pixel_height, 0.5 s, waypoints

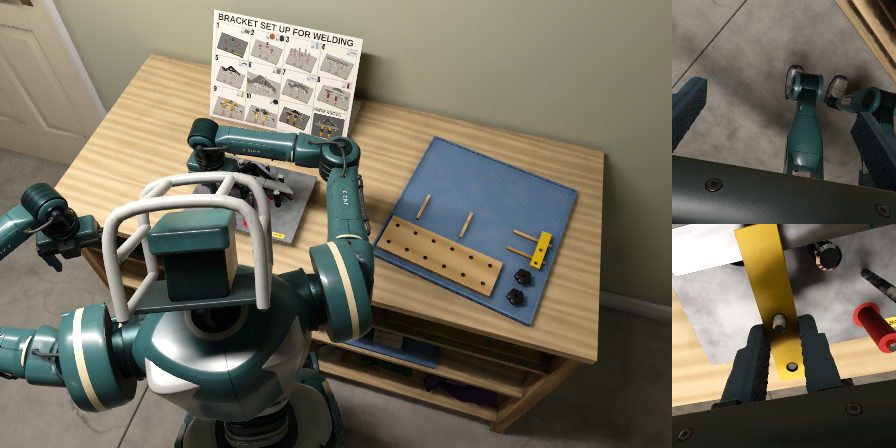R -278 1106 809, 0 100 1, 96 0 -27, 23. L -531 1044 581, 0 100 0, 96 0 29, 110. Base. Camera 1200, 1 84 54, 100 -1 0

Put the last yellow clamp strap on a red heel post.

R219188103500500500515 L086258156 B500500500
